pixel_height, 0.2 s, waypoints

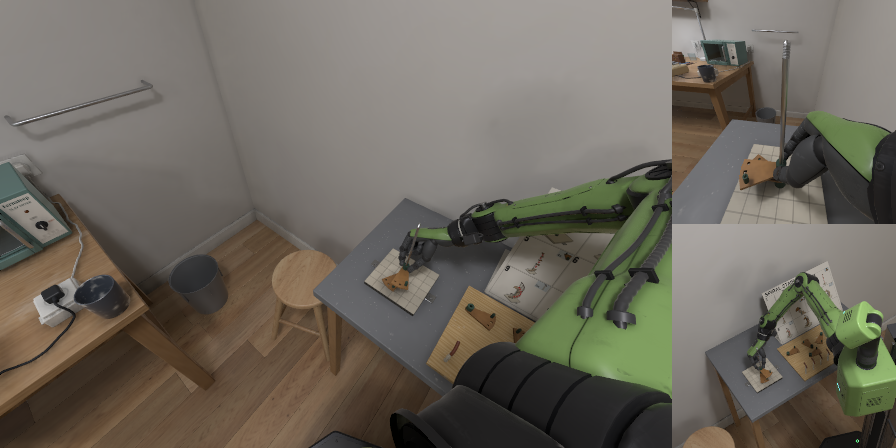R 185 576 413, -38 87 -33, -66 0 75, 3, tips 15 35 125, 16 59 125, 7 45 62, -10 43 56. Base. Head -29 46. Camera 648, 0 72 70, 100 0 0

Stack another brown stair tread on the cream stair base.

R406266063500500500497t501511497i502490497m500500500r500500500
